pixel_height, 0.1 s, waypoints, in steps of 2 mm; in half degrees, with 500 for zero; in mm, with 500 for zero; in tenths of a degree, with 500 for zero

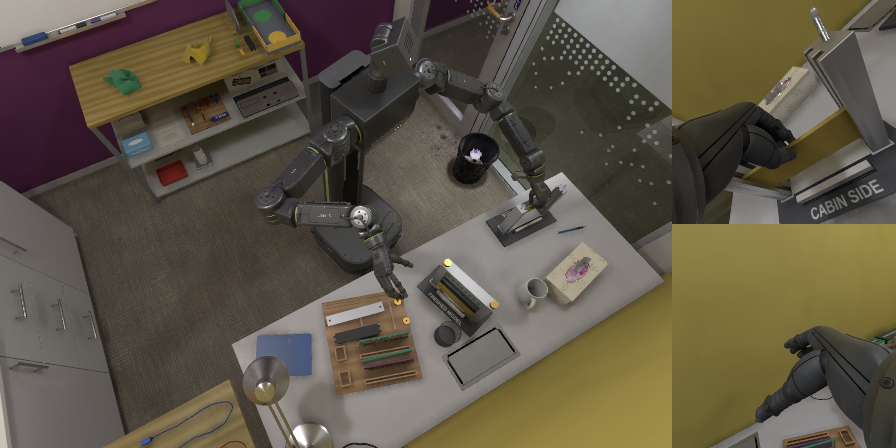R 168 995 313, 75 53 -40, -30 -26 -92, 81, tips 13 -10 103, 18 89 104, 3 90 105, -11 90 102, -24 88 86. L 773 1399 752, 6 99 -12, -50 13 86, 1, tips 12 -31 104, 21 -44 106, 5 -46 105, -8 -36 47, -17 -33 44. Base. Camera 2291, -2 90 43, 100 2 0

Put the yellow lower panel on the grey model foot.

R406279648500500500500 L528209425500500498499t502485494i498507498m500506497r500500500l500499500 B500500501
